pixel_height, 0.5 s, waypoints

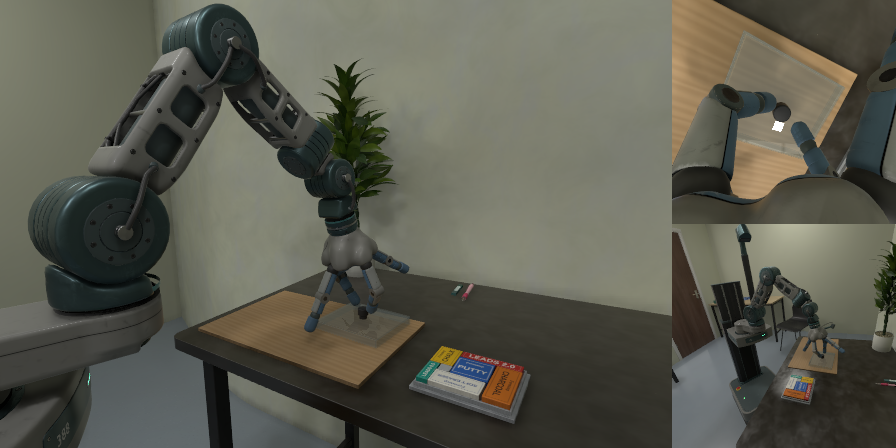R 47 292 763, 23 96 15, 56 0 -83, 31, tips 0 -25 158, 124 0 138, 0 25 158, -124 0 138. Camera 355, 0 17 99, 100 2 0

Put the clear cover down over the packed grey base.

R361307049500500500498t500503500i500500499m500497500r500500500
